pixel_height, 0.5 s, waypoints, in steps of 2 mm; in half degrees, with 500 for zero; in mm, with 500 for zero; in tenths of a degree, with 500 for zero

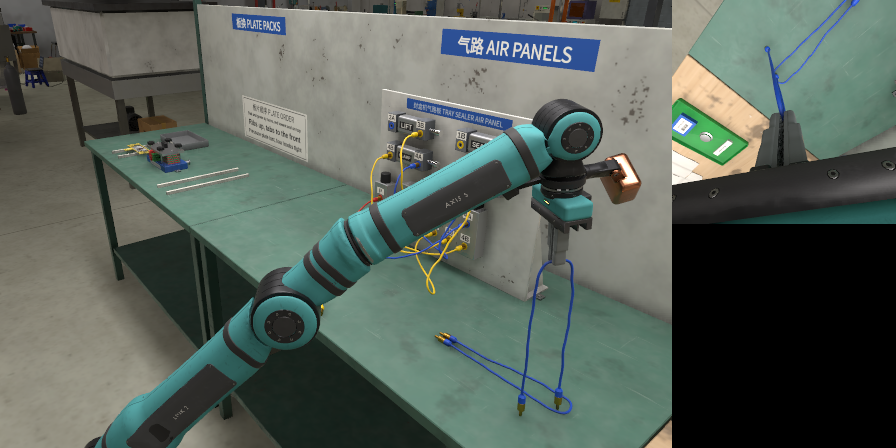R 382 420 800, 12 99 2, -13 0 99, 3. Base. Camera 1597, 0 41 91, 100 0 0

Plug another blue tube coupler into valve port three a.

R556255589500500500497 B500500500
